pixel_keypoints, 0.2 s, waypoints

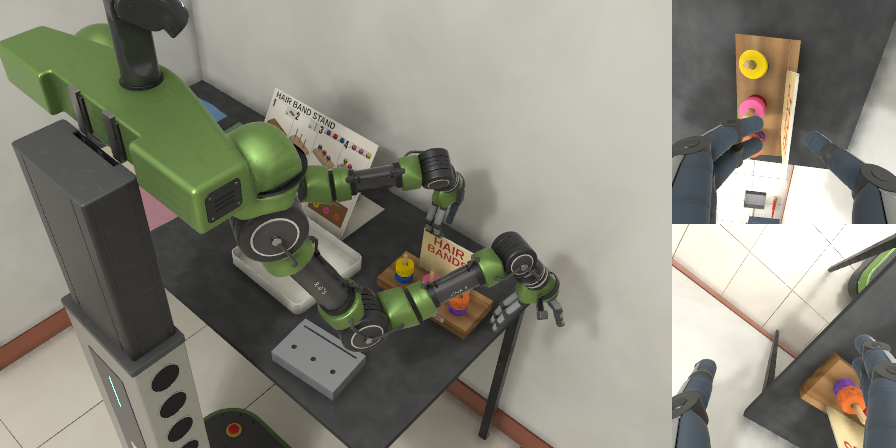R 435 223 1597, 0 72 69, -100 2 -2, 126, tips 0 -75 146, 12 75 147, -12 74 147. L 268 2 1757, 0 73 69, 65 -52 55, 40, tips 0 29 145, 12 -28 147, -12 -28 147. Base. Camera 2214, 0 -73 -69

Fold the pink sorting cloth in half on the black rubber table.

R696592498718643498654646498t500500500i500499500m500499500 L604443502607488503591508501t500500500i500500500m500500500 B500500500
